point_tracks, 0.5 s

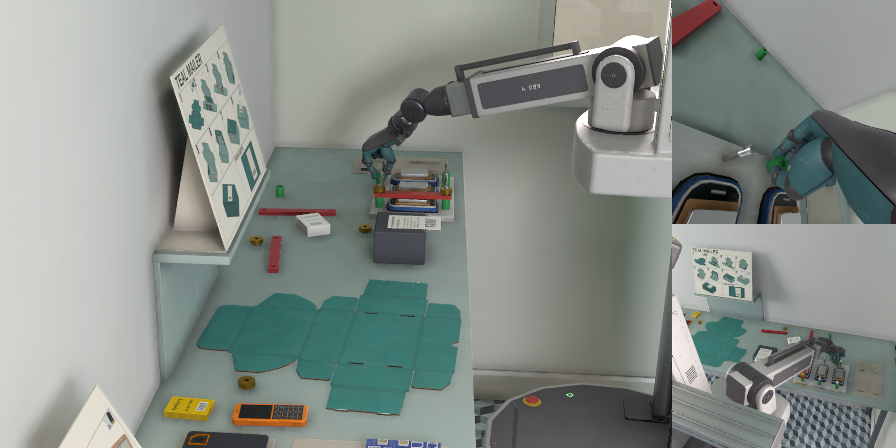R 110 -129 2780, 10 83 54, -90 -16 41, 11, tips 16 34 121, 23 58 122, 6 62 122, -8 30 72, -17 30 62. Base. Camera 941, 0 -93 -37
0: (374.4, 131.1, 2.714)
1: (383.7, 173.3, 2.773)
2: (372.7, 171.7, 2.786)
3: (0.016, 0.034, 0.121)
4: (0.023, 0.058, 0.122)
5: (0.006, 0.062, 0.122)
6: (-0.008, 0.030, 0.072)
7: (-0.017, 0.030, 0.062)
base: (0.000, 0.000, 0.000)

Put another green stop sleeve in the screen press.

0: (374.5, 119.3, 2.703)
1: (382.0, 161.7, 2.764)
2: (374.7, 160.7, 2.772)
3: (0.015, 0.041, 0.119)
4: (0.023, 0.057, 0.121)
5: (0.006, 0.055, 0.120)
6: (-0.008, 0.028, 0.066)
7: (-0.016, 0.031, 0.058)
